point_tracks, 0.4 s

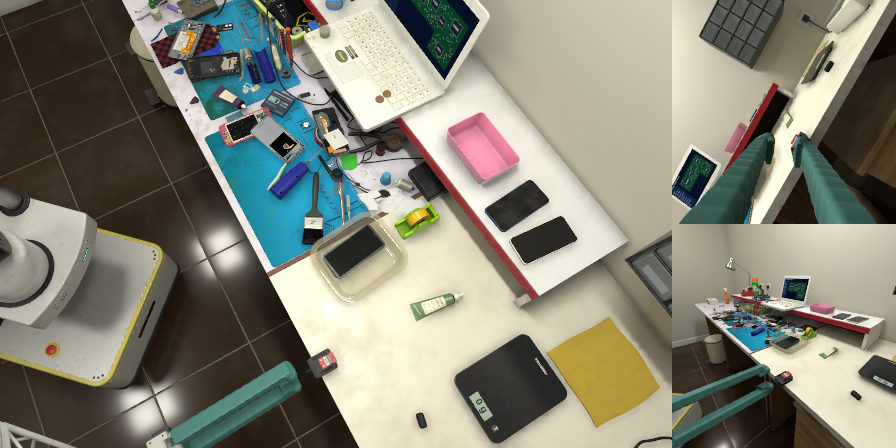R -111 352 1072, 85 -44 29, 11 68 72, 33. Camera 1179, 1 -36 -93
0: (237.4, 408.8, 1.037)
1: (283.4, 373.6, 1.053)
2: (287.7, 384.1, 1.091)

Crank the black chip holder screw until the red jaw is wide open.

0: (242.0, 409.2, 1.068)
1: (288.5, 380.8, 1.066)
2: (286.8, 376.1, 1.118)
